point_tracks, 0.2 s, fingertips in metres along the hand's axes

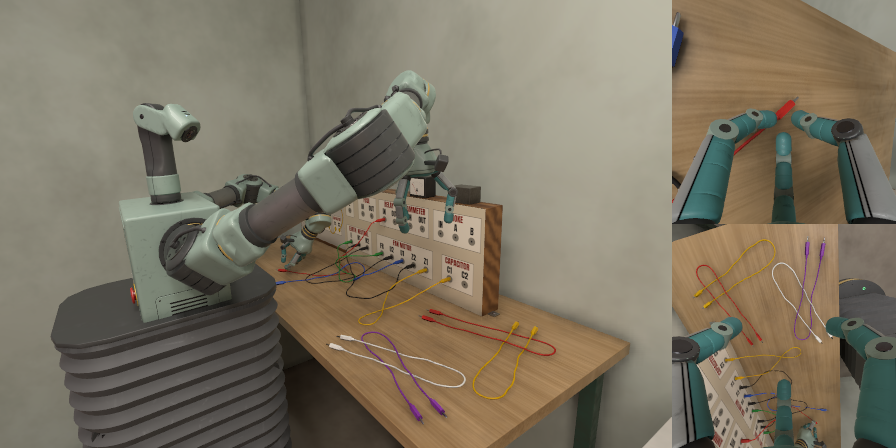R 168 -10 755, 12 97 22, -98 8 21, 95, tips 0 -56 147, 48 28 146, -48 28 146. L -184 149 1422, -54 73 42, -75 -64 15, 19, tips 0 18 147, 15 -9 147, -15 -9 147. Base. Camera 1330, -6 -97 -24
0: (413.5, 158.5, 0.728)
1: (447.7, 215.7, 0.743)
2: (389.4, 220.2, 0.767)
3 thumb: (0.000, -0.056, 0.147)
4 index: (0.048, 0.028, 0.146)
5 middle: (-0.048, 0.028, 0.146)
10: (302.6, 239.6, 1.371)
11: (283.1, 258.5, 1.425)
12: (290.7, 265.3, 1.419)
13 thumb: (0.000, 0.018, 0.147)
14 index: (0.015, -0.009, 0.147)
15 middle: (-0.015, -0.009, 0.147)
base: (0.000, 0.000, 0.000)

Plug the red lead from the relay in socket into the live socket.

0: (413.1, 158.3, 0.729)
1: (447.2, 215.4, 0.744)
2: (389.0, 220.0, 0.768)
3 thumb: (0.000, -0.056, 0.146)
4 index: (0.049, 0.028, 0.146)
10: (300.3, 243.9, 1.381)
11: (281.1, 262.8, 1.434)
12: (288.6, 269.4, 1.429)
13 thumb: (0.000, 0.017, 0.147)
